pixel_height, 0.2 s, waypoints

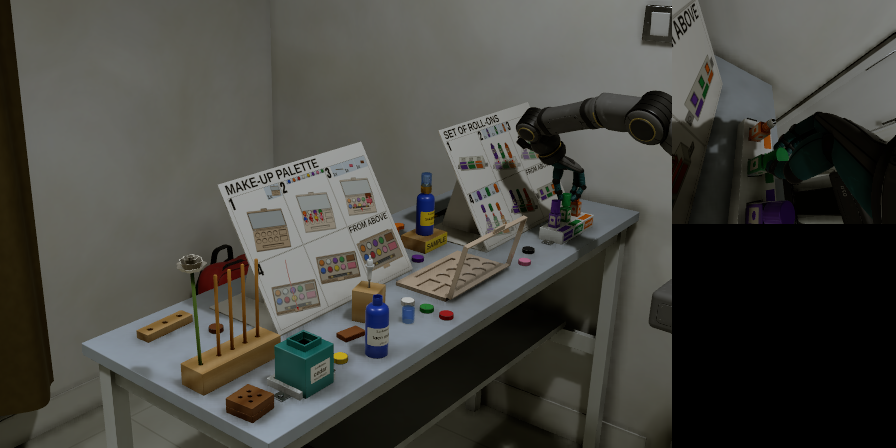R 562 647 1976, 2 100 1, 98 -2 21, 14, tips 14 25 104, 18 51 105, 3 51 105. Base. Camera 739, 0 34 94, 100 0 0

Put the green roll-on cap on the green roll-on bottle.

R566195091500500501502t500500500i500502500m500502500 B500500500
